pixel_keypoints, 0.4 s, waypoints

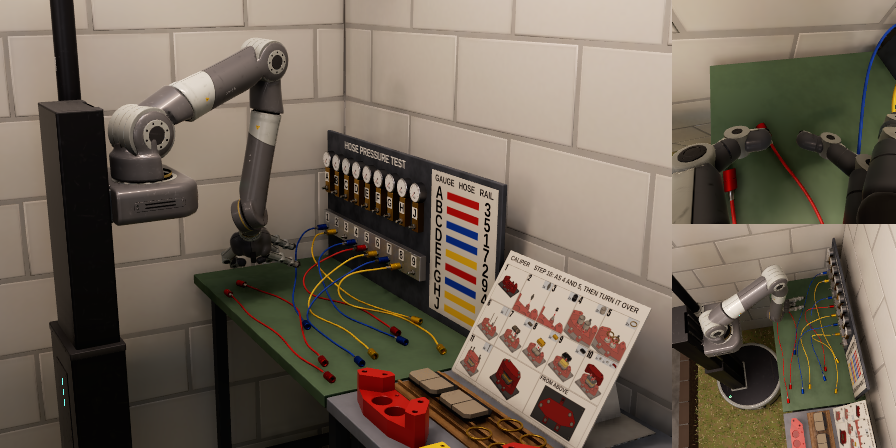R -243 111 2528, -7 50 86, 98 -13 15, 28, tips 0 -27 158, 30 122 159, 0 25 160, -30 125 156. Base. Camera 830, -1 -97 -26

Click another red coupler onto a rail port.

R412544494402577493418571495t500500500i500503497m500500500r500500500 B500500500
